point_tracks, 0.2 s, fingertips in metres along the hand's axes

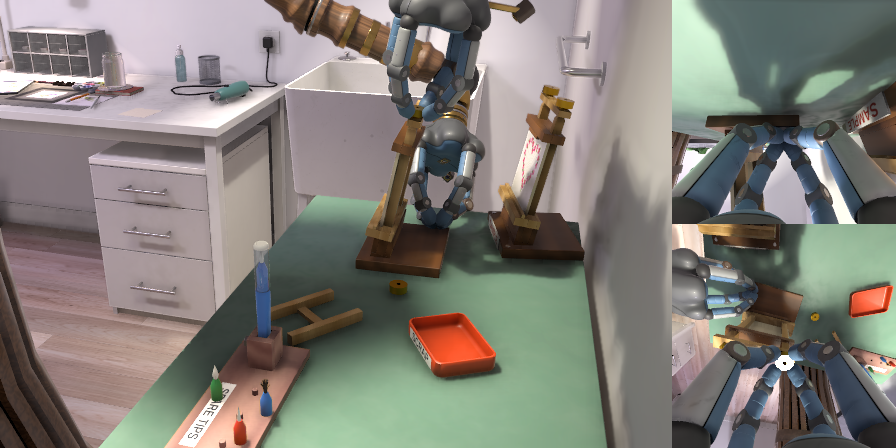R 112 -166 942, -17 89 43, -69 20 -70, 21, tips 0 -20 179, 22 0 179, 0 20 179, -19 0 179. L 165 -9 1118, -18 90 -40, 80 37 47, 3, tips 0 11 175, 10 -1 176, -1 -12 177, -11 0 177. Camera 1283, 1 -92 -39
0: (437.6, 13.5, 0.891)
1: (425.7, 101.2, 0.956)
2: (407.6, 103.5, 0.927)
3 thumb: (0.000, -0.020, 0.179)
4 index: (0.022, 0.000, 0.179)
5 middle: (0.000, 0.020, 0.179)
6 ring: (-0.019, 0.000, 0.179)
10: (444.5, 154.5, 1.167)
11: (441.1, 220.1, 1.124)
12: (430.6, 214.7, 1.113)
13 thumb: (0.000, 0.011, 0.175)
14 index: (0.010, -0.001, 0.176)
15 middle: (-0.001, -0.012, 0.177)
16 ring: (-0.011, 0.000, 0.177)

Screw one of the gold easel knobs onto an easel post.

0: (438.2, 13.7, 0.890)
1: (424.6, 102.7, 0.948)
2: (409.4, 102.1, 0.936)
3 thumb: (0.000, -0.011, 0.174)
4 index: (0.010, 0.000, 0.172)
5 middle: (0.000, 0.006, 0.172)
6 ring: (-0.008, 0.000, 0.172)
10: (444.1, 155.9, 1.167)
11: (439.6, 221.2, 1.123)
12: (430.7, 216.5, 1.114)
13 thumb: (0.000, 0.010, 0.175)
14 index: (0.005, 0.000, 0.173)
15 middle: (0.000, -0.003, 0.172)
16 ring: (-0.004, 0.000, 0.172)
